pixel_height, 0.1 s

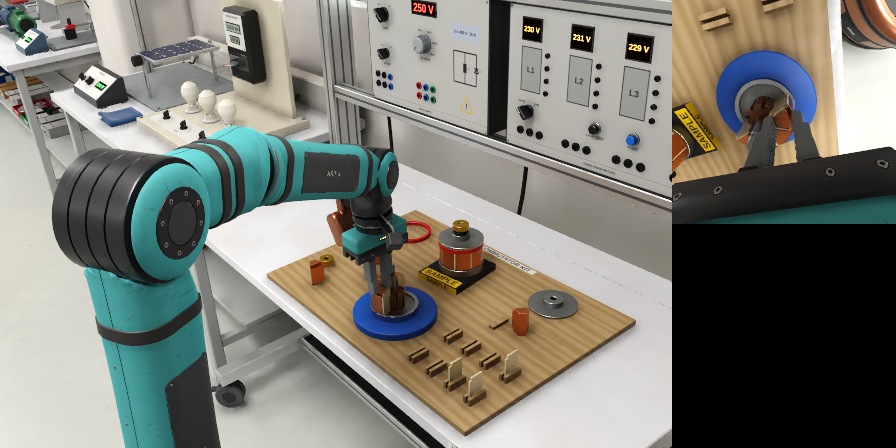R 18 699 1063, 2 100 2, -82 3 -57, 20. Camera 796, -4 47 88, 100 9 0

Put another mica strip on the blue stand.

R377277109
